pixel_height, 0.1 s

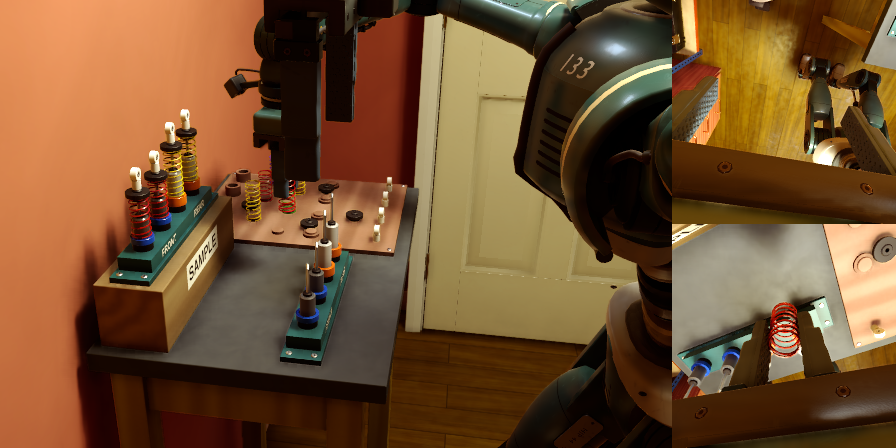R -67 413 997, 0 100 1, 32 -1 95, 25. L -6 158 479, 0 100 0, 19 0 98, 110. Base. Camera 547, 1 43 90, 100 -1 0

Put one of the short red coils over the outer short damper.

R289188148500500500496 L322129388500500500500 B500500500
